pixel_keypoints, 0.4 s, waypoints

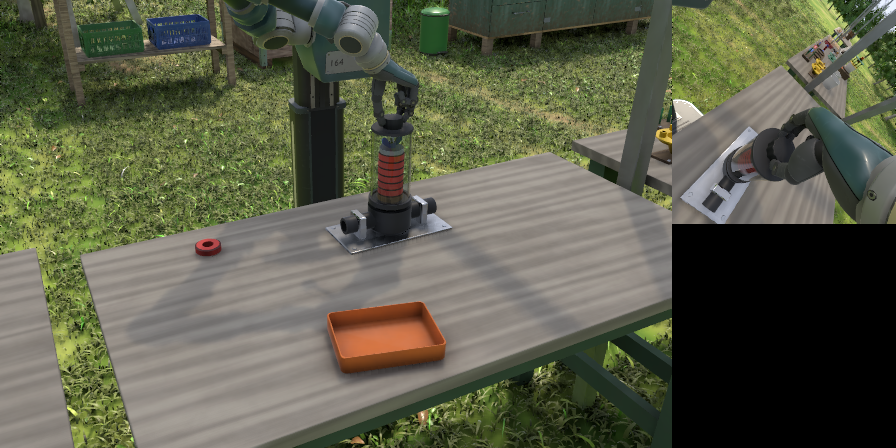R 117 -224 1417, 2 88 47, 81 -29 51, 35, tips 16 23 124, 23 72 125, 6 73 125, -10 40 64, -21 40 58. Base. Camera 738, -1 -88 -47

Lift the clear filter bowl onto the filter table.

R557255500555345498554336502t501529491i499485497m500485496r500500496l500500497 B499500500
